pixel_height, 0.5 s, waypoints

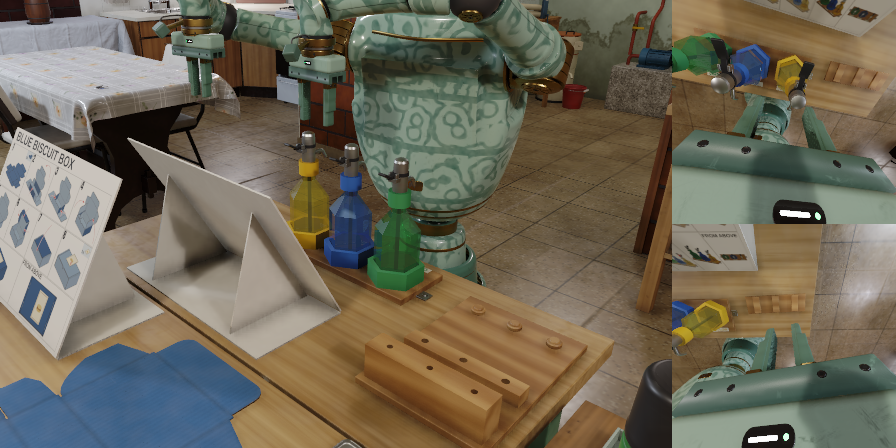R -294 282 1316, -1 100 -1, -85 -1 53, 22. L -36 299 1165, -1 100 0, -72 0 70, 54. Base. Camera 590, 0 42 91, 100 -1 0

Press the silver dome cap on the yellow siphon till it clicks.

R200090308500500500500 L350103329500500500506 B500500500
